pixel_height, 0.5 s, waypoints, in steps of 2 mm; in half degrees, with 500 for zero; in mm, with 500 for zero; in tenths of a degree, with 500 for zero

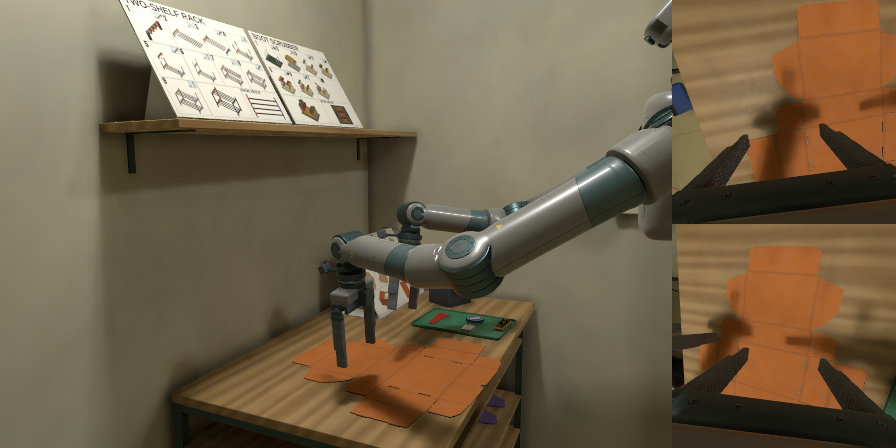R 179 436 1493, -13 97 -20, 52 24 82, 128. L 41 481 1272, 6 99 8, 53 -10 84, 128. Base. Camera 1412, 0 13 99, 100 2 0

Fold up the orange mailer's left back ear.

R402319467500501499440 L356366444500500500444 B500500500
